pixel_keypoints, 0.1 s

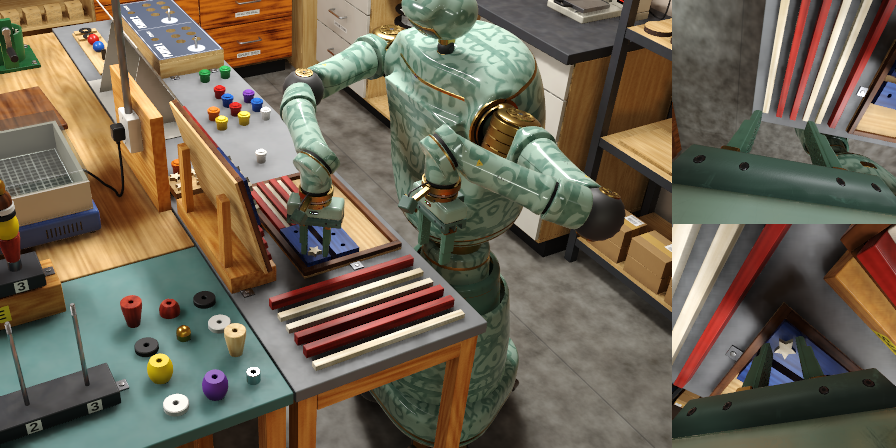R -44 51 1774, -3 82 57, -99 -11 11, 34. L 183 44 1587, -2 82 57, -47 -52 72, 60. Base. Camera 1101, 3 -82 -57

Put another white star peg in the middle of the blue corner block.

R479458497491532497466528497 L602454500 B500500500
